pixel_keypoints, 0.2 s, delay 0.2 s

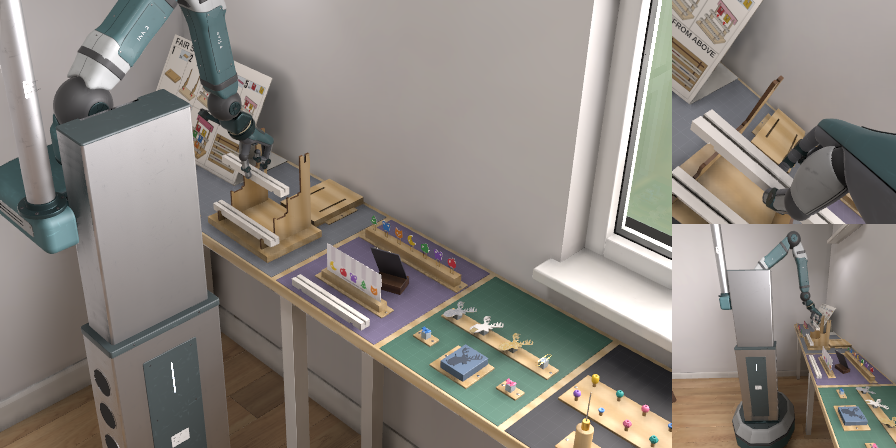R -194 -126 2517, -10 86 50, 75 -26 61, 11, tips 16 29 124, 15 65 125, 7 45 63. Base. Camera 2245, -1 -84 -54

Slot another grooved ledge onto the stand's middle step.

R424383512417450513425448510t501509498i502490497m500500500
